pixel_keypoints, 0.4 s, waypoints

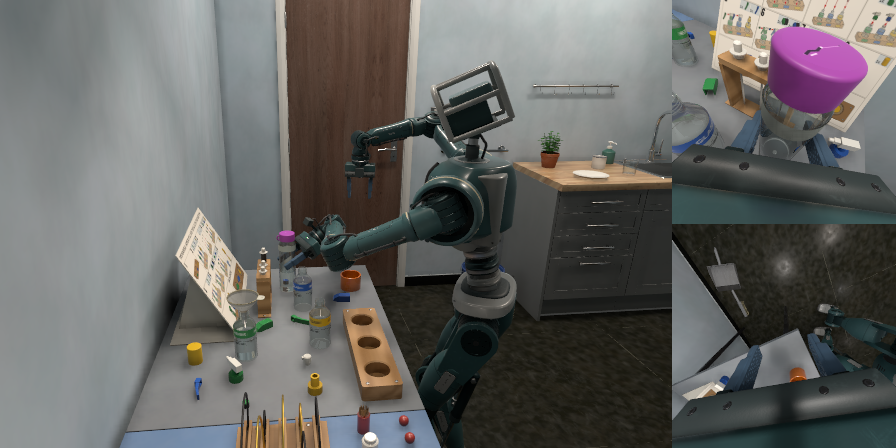R 89 -111 1834, -1 94 33, 99 5 -10, 65. L -168 125 1588, -79 57 -21, -44 -30 85, 54. Base. Camera 753, 1 -94 -33

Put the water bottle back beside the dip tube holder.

R523409500 L477528502445554500452565505 B500500500
